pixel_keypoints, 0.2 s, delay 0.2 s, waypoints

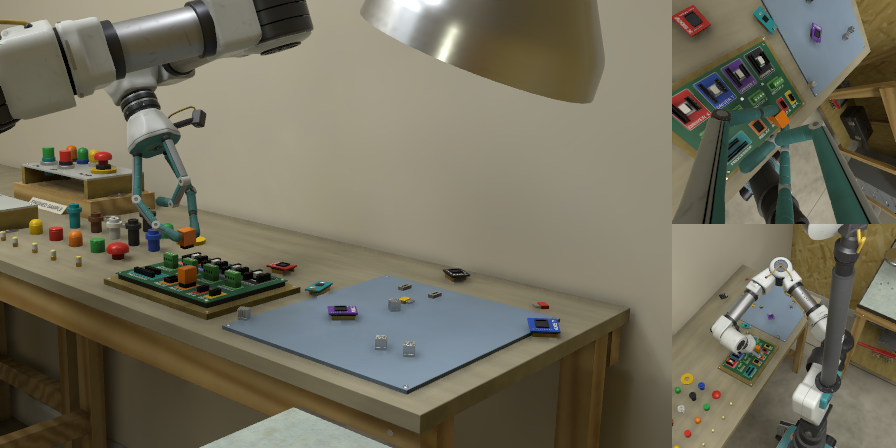R -229 9 1390, 39 90 -19, -32 -7 -95, 41, tips 0 -17 199, -38 -22 123, -16 11 200. Base. Camera 418, 2 -98 -22

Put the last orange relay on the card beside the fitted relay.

R312450522344550509331545520t500507498i500500500m508491497 B500500500
